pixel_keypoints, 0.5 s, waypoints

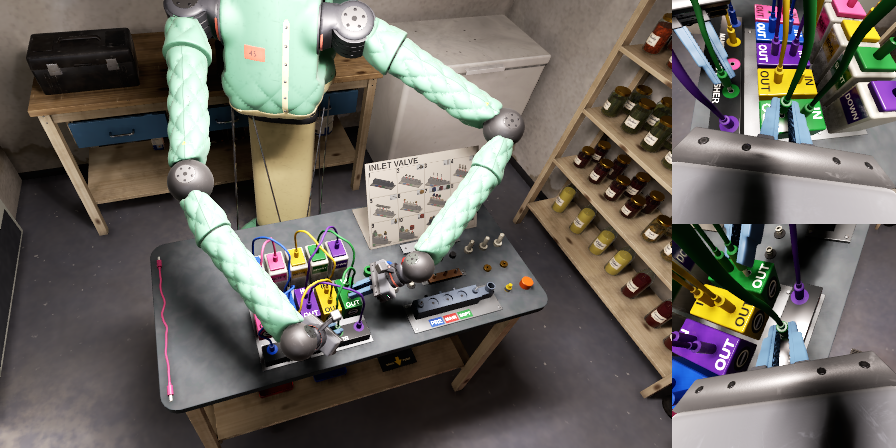R 0 296 1246, 42 7 90, 74 54 -39, 13. L 50 198 1298, -85 39 35, -6 -74 67, 13. Base. Camera 1210, 8 -65 -76

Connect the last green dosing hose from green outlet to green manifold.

R480665501496653499502659504 L553580499516595498517604505 B500500500
